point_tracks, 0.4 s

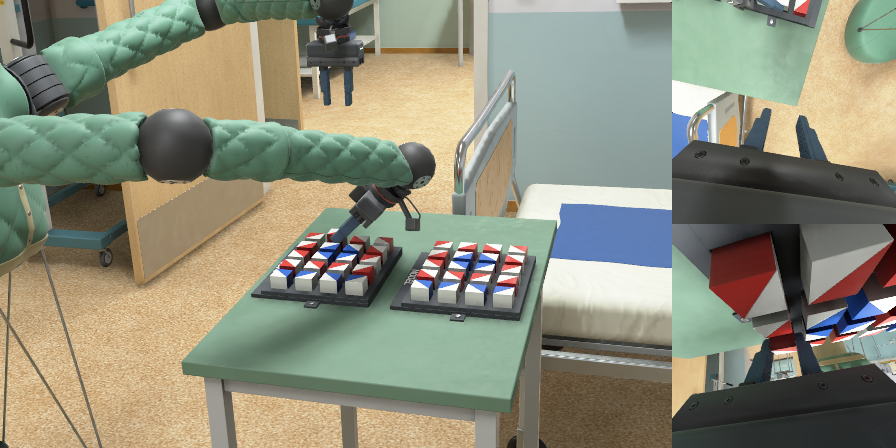R 10 19 1808, -64 62 46, -30 35 -89, 31. L 4 -261 1921, 6 94 34, -95 -6 31, 36. Camera 695, -5 -94 -35
0: (380.1, 194.4, 1.753)
1: (343.8, 228.2, 1.831)
2: (336.1, 237.5, 1.786)
10: (333.6, 41.0, 1.880)
11: (324.3, 98.3, 1.930)
12: (349.6, 98.6, 1.913)

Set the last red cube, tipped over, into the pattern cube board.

0: (380.4, 200.2, 1.758)
1: (343.6, 234.6, 1.831)
2: (337.4, 242.2, 1.795)
10: (333.6, 41.0, 1.880)
11: (324.2, 98.3, 1.930)
12: (349.5, 98.6, 1.913)
